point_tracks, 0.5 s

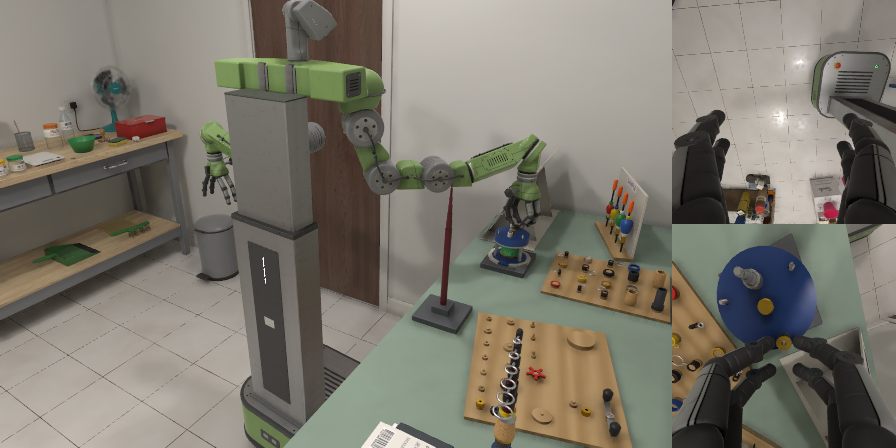R 614 -5 1651, 3 91 42, -55 -34 77, 19, tips 18 -17 146, 18 18 147, -18 18 146, -18 -18 147. L -459 -110 1963, 3 91 41, 77 24 -59, 126, tips 18 74 147, 18 -74 147, -18 -74 147, -18 74 147. Base. Camera 820, -3 -91 -41
0: (524.1, 187.6, 1.601)
1: (524.3, 223.5, 1.636)
2: (514.4, 219.5, 1.666)
3: (0.018, -0.017, 0.146)
4: (0.018, 0.018, 0.147)
5: (-0.018, 0.018, 0.146)
6: (-0.018, -0.018, 0.147)
10: (215.1, 166.1, 1.914)
11: (231.0, 199.0, 1.920)
12: (207.4, 191.3, 2.006)
13: (0.018, 0.074, 0.147)
14: (0.018, -0.074, 0.147)
15: (-0.018, -0.074, 0.147)
16: (-0.018, 0.074, 0.147)
base: (0.000, 0.000, 0.000)

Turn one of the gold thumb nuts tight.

0: (517.8, 186.9, 1.608)
1: (518.6, 220.0, 1.661)
2: (507.8, 221.2, 1.655)
6: (-0.018, -0.017, 0.146)
10: (215.2, 166.0, 1.913)
11: (230.9, 199.0, 1.920)
12: (207.4, 191.3, 2.006)
